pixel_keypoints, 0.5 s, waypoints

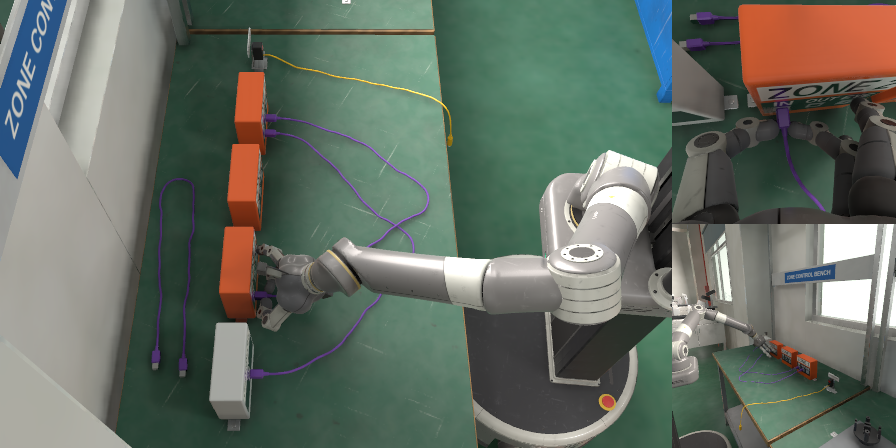R -145 149 1410, -59 27 76, 17 -88 44, 10, tips 0 -18 158, 30 95 176, 0 15 159, -30 94 176. Camera 2192, 1 -50 -87

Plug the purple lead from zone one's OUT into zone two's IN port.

R462589501430612502432599499t500519488i500500500m500471482r500500500
